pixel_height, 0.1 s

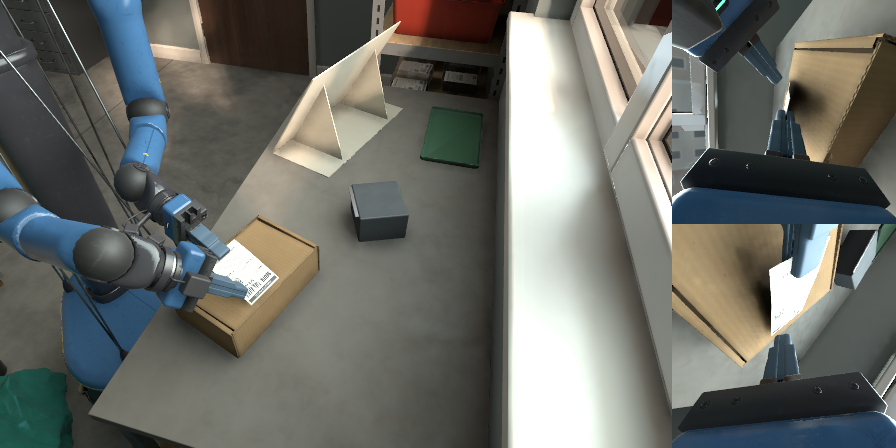R -167 615 456, 68 69 25, 43 -65 63, 0. L -213 617 543, 78 31 -54, -25 95 18, 0. Base. Camera 738, 0 71 71, 100 0 0

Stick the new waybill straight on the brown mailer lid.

R249279116500500500500 L218255107498500497499 B500500500
